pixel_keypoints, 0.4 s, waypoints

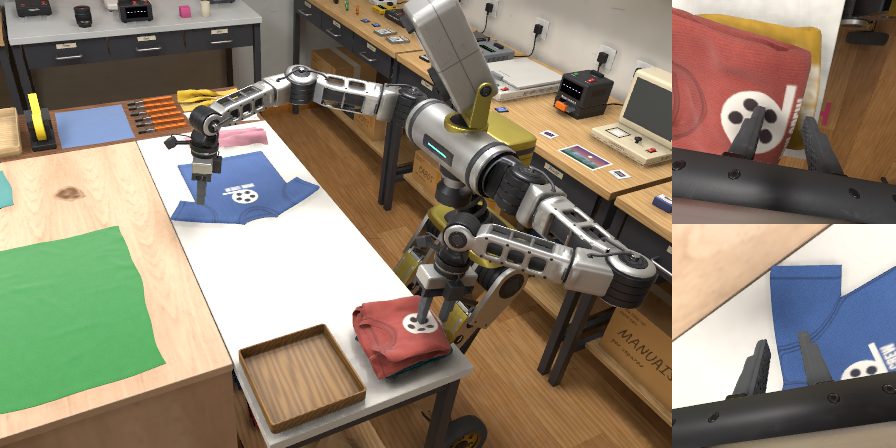R -347 -73 1497, -17 83 52, -12 -54 83, 32. L 199 190 1196, -18 84 52, 93 -3 36, 42. Base. Camera 1767, 5 -81 -58

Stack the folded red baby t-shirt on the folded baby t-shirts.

R368394499365464500366449500 L611568499607634499583637501 B500500500
